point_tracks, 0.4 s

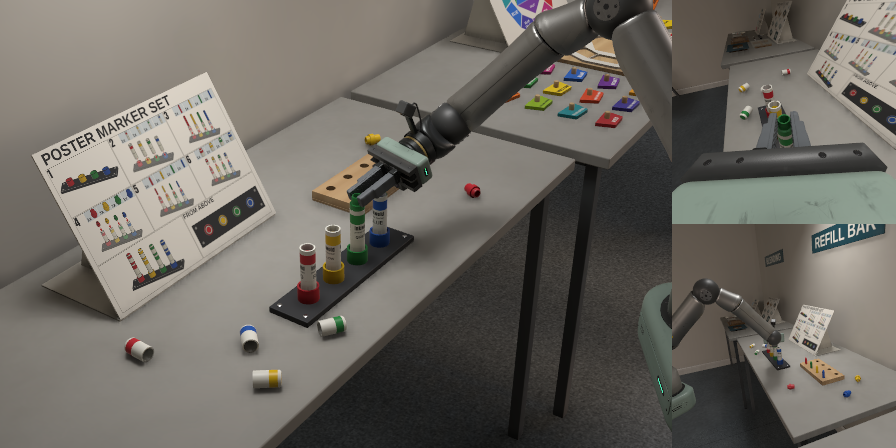R 40 -49 1644, -74 58 -33, -62 -40 68, 18. Base. Camera 1712, -1 -86 -51
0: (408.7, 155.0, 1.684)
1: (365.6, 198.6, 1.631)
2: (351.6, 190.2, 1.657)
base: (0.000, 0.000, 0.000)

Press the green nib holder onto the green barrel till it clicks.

0: (408.5, 156.8, 1.686)
1: (362.2, 198.5, 1.640)
2: (354.8, 194.1, 1.654)
